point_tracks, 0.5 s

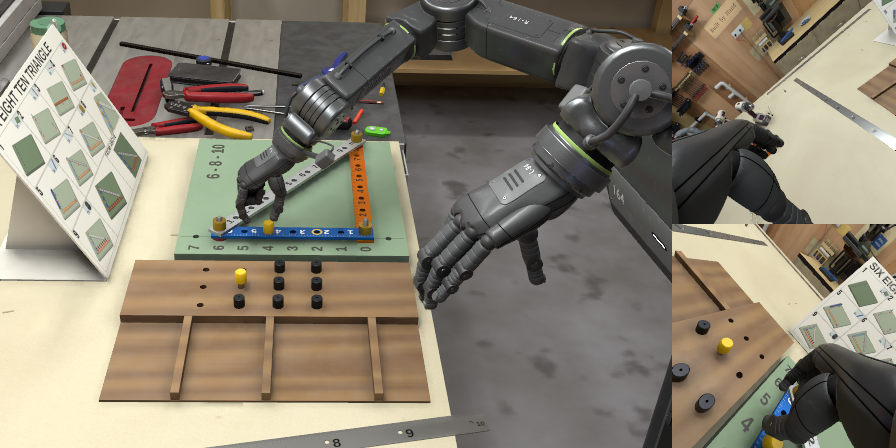R -121 -13 1379, -3 84 54, -98 9 -19, 18, tips 13 18 104, 13 61 105, 6 36 60, -9 34 53, -18 33 48. L 123 47 737, -3 84 54, 98 -7 16, 81, tips 13 10 103, 18 -89 104, 3 -90 105, -11 -90 102, -24 -88 86. Base. Camera 829, 3 -84 -54
0: (257.7, 148.1, 1.314)
1: (271.0, 214.1, 1.383)
2: (247.1, 216.2, 1.376)
3: (0.013, 0.018, 0.104)
4: (0.013, 0.061, 0.105)
5: (0.006, 0.036, 0.060)
6: (-0.009, 0.034, 0.053)
7: (-0.018, 0.033, 0.048)
10: (499.3, 153.2, 0.672)
11: (536.5, 273.4, 0.745)
12: (423.1, 282.8, 0.729)
13: (0.013, 0.010, 0.103)
14: (0.018, -0.089, 0.104)
15: (0.003, -0.090, 0.105)
16: (-0.011, -0.090, 0.102)
17: (-0.024, -0.088, 0.086)
base: (0.000, 0.000, 0.000)

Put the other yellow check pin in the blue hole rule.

0: (237.3, 188.2, 1.243)
1: (252.2, 255.5, 1.312)
2: (226.7, 257.7, 1.305)
4: (0.013, 0.062, 0.105)
5: (0.006, 0.036, 0.062)
6: (-0.009, 0.034, 0.054)
7: (-0.017, 0.033, 0.050)
10: (498.8, 155.2, 0.671)
11: (535.9, 275.2, 0.745)
12: (422.4, 284.7, 0.728)
